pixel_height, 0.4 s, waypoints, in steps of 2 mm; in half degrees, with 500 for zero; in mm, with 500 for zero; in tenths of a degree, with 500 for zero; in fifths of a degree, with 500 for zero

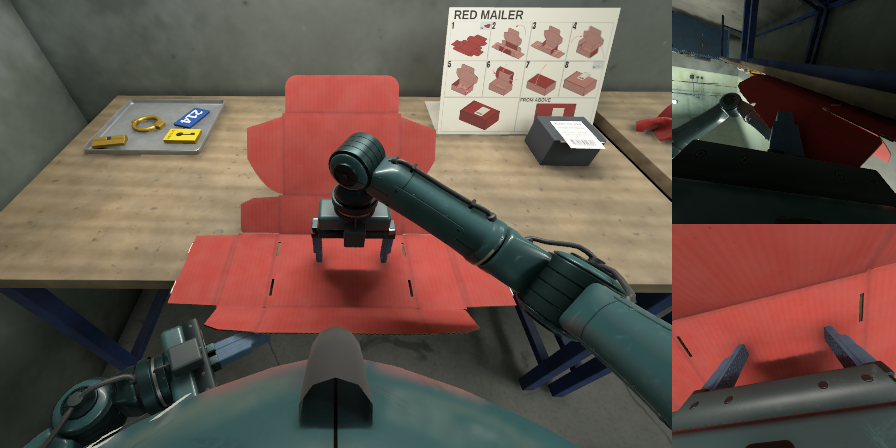R 29 467 347, 0 100 0, 100 0 -1, 107. L -110 452 189, 87 11 49, -49 -1 87, 0. Base. Head 0 48. Camera 1265, 0 74 67, 100 0 0

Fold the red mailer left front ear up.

R350258393500500500499 L261302421497501505500 B500500500 E500500
